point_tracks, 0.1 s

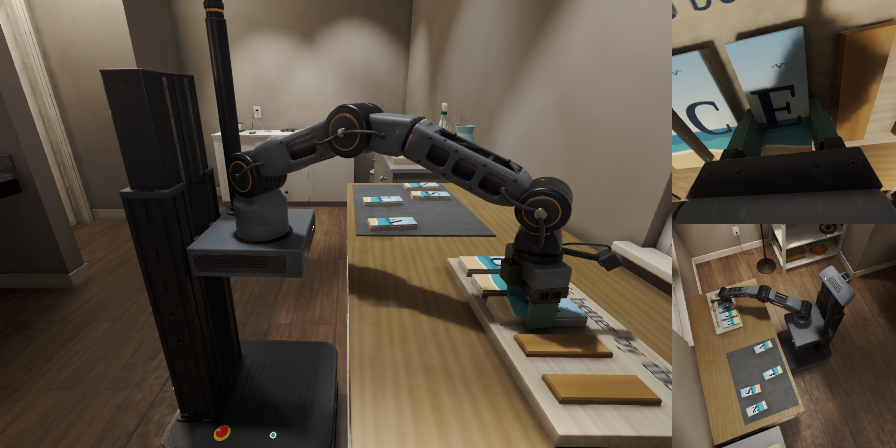R 332 144 547, 11 92 37, -2 38 -93, 55. Base. Camera 1183, -1 -93 -38
0: (536.8, 243.9, 0.502)
1: (516.7, 293.8, 0.582)
2: (540.5, 321.1, 0.512)
base: (0.000, 0.000, 0.000)

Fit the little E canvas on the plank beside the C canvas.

0: (537.4, 244.5, 0.503)
1: (515.2, 291.8, 0.589)
2: (543.9, 324.7, 0.506)
